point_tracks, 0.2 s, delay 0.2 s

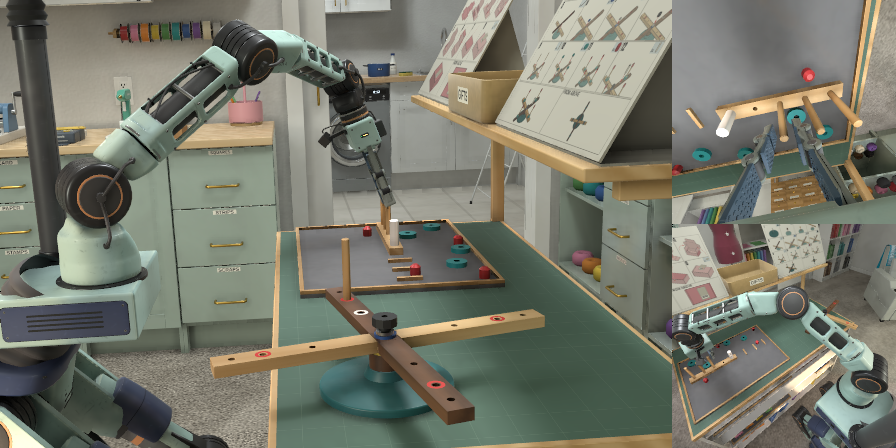R 112 -65 1798, 37 89 25, -13 -22 97, 28. Base. Camera 1204, -4 -97 -22
0: (365.5, 145.1, 1.768)
1: (386.9, 196.0, 1.775)
2: (383.0, 192.1, 1.821)
base: (0.000, 0.000, 0.000)

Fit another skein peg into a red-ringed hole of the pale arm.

0: (365.5, 145.6, 1.767)
1: (385.8, 195.3, 1.788)
2: (384.0, 193.6, 1.808)
